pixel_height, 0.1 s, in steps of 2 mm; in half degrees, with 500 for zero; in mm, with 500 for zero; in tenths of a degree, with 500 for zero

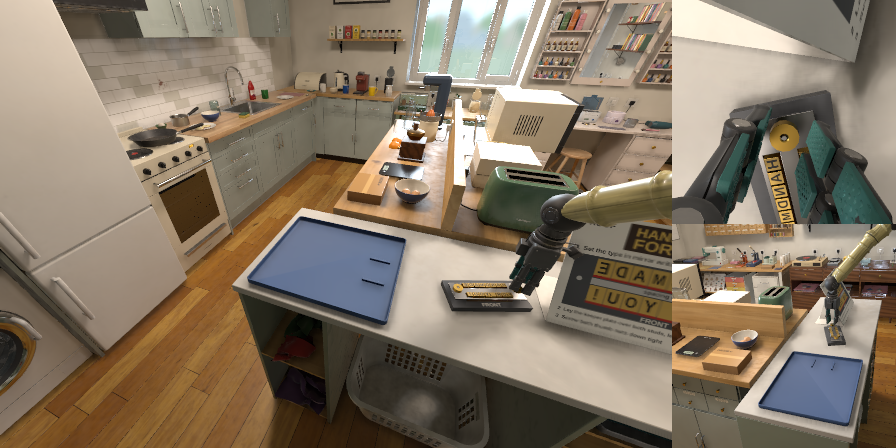R 520 558 496, 0 100 0, -49 0 -87, 33. Base. Camera 1507, 0 59 81, 100 0 0

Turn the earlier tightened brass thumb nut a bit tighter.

R520279476500489500498 B500500500
